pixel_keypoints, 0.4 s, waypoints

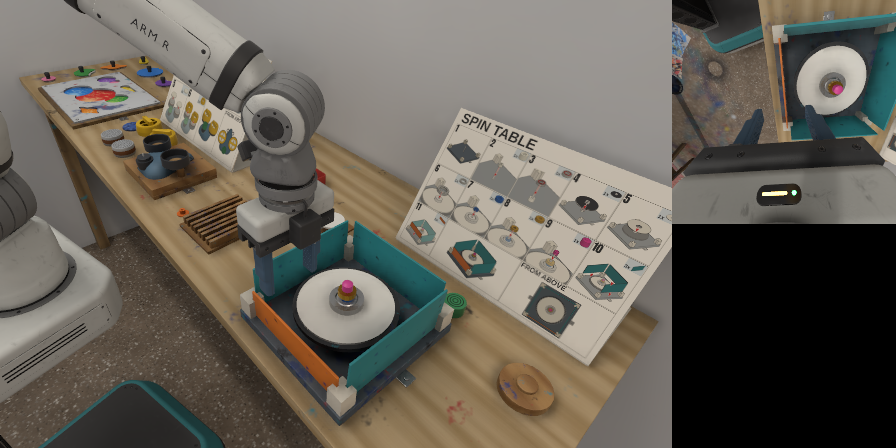R -62 65 566, -5 79 61, 75 -38 55, 60. Base. Camera 1443, 4 -79 -61

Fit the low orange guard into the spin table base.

done
